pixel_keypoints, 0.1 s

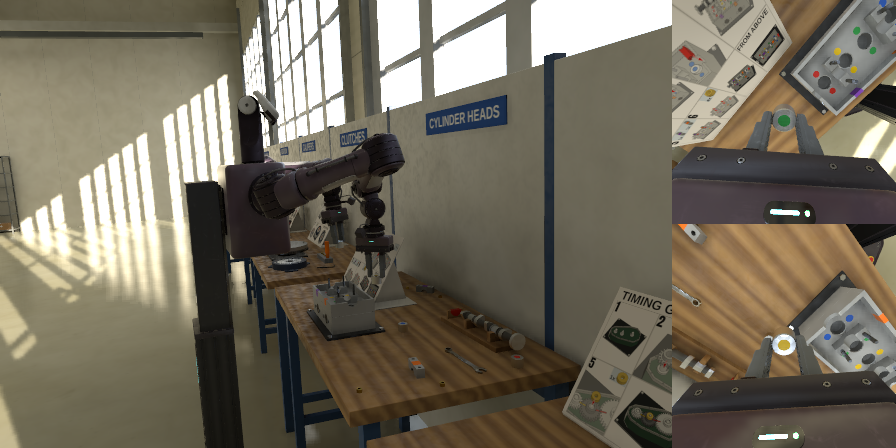R 127 156 1523, 7 99 13, -89 0 46, 30. L 11 63 1885, 16 99 6, -61 15 -78, 31. Base. Camera 579, -6 -99 -13

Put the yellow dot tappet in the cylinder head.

R537516500544573502533572499 L497477500499524503505521498 B497482569
